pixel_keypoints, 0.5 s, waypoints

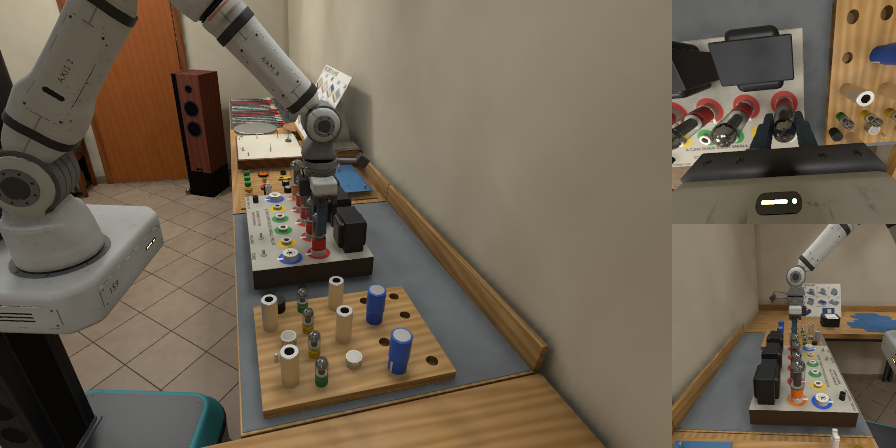R -36 1 821, -3 88 48, 24 47 -85, 30. Base. Camera 532, 3 -88 -48

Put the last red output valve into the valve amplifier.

R483421499480488505486508493 B500500500
